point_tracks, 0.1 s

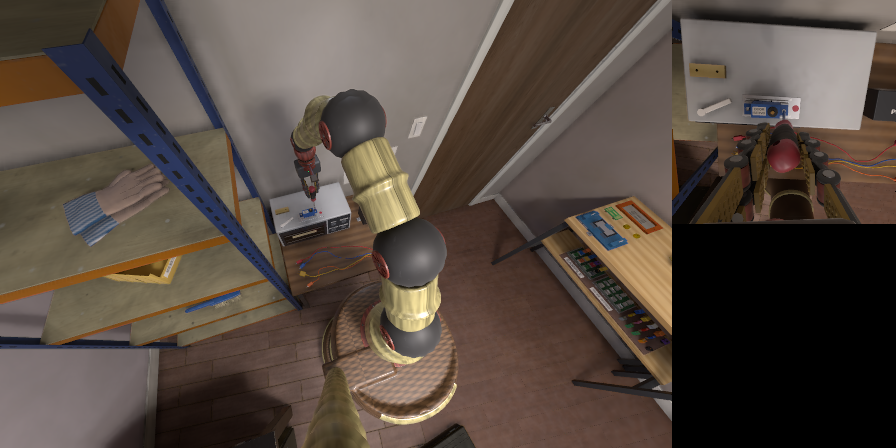R -107 -149 995, 1 49 87, 92 -36 19, 30. Base. Camera 1003, 0 -48 -88
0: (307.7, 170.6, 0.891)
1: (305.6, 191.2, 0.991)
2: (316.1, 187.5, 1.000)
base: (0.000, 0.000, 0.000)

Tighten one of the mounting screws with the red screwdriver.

0: (307.9, 170.6, 0.891)
1: (306.4, 188.9, 0.997)
2: (315.3, 189.7, 0.995)
